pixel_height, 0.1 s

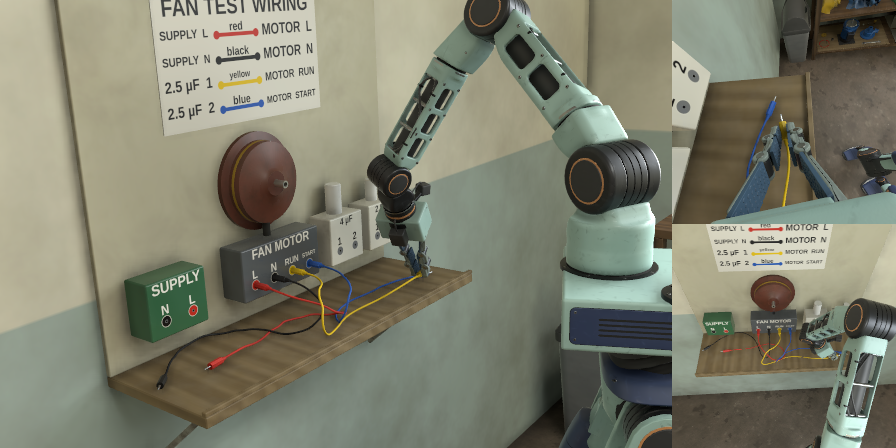R 152 541 1627, 23 84 50, 90 1 -44, 11. Camera 588, -1 26 97, 100 5 0

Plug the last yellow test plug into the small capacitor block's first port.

R417262057500482500489
